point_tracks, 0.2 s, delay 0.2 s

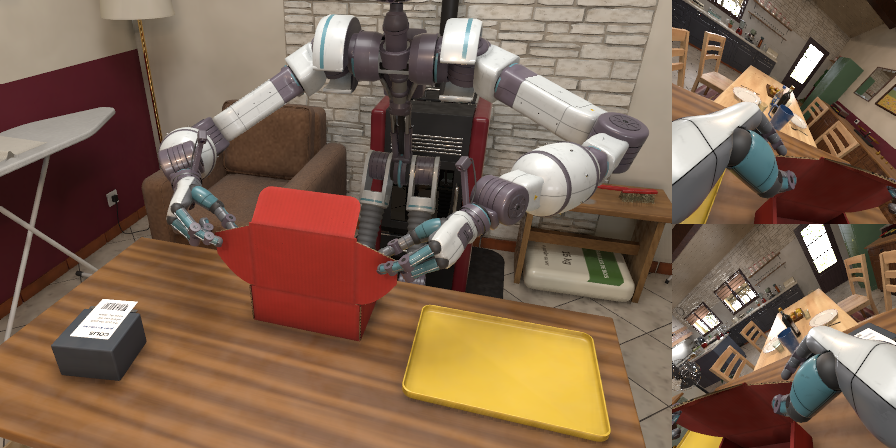R -226 20 1007, 79 58 -20, -49 42 -77, 15, tips 21 33 153, 23 83 155, 9 54 93. L 94 66 918, -90 34 28, 9 -47 88, 16, tips 22 -32 154, 23 -83 155, 9 -54 93. Base. Camera 699, -1 -88 -48
0: (178.0, 198.7, 1.030)
1: (227.7, 229.1, 1.020)
2: (215.9, 236.7, 0.993)
3: (0.021, 0.033, 0.153)
4: (0.023, 0.083, 0.155)
5: (0.009, 0.054, 0.093)
10: (450.0, 237.6, 0.885)
11: (386.7, 254.2, 0.934)
12: (386.6, 264.8, 0.902)
13: (0.022, -0.032, 0.154)
14: (0.023, -0.083, 0.155)
15: (0.009, -0.054, 0.093)
base: (0.000, 0.000, 0.000)

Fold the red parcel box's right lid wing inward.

0: (178.3, 198.4, 1.029)
1: (227.2, 229.4, 1.017)
2: (217.2, 235.8, 0.994)
3: (0.021, 0.038, 0.153)
4: (0.023, 0.079, 0.155)
10: (450.0, 237.7, 0.885)
11: (386.7, 255.2, 0.931)
12: (386.7, 263.9, 0.905)
13: (0.022, -0.038, 0.153)
14: (0.024, -0.079, 0.155)
15: (0.009, -0.055, 0.093)
